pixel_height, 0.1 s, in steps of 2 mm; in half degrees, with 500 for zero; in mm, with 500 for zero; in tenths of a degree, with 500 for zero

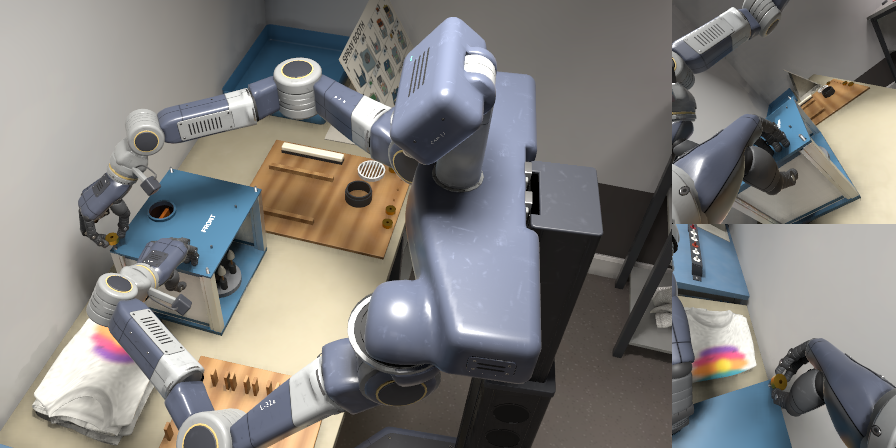R -443 1024 955, -1 100 1, -88 0 -47, 18, tips 15 29 124, 24 62 125, 6 60 125, -10 43 56, -22 42 51. L -290 1055 888, 13 91 40, -28 42 -86, 35, tips 15 -22 124, 21 -71 125, 4 -72 125, -12 -72 121, -27 -73 109. Base. Camera 2055, 0 72 69, 100 0 0

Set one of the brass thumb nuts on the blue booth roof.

R110236515500500501485t501508498i499495499m501496499r500500500l500500500 L185273497498500500499t500500500i500500500m499502501r500500500l500500500 B500500500
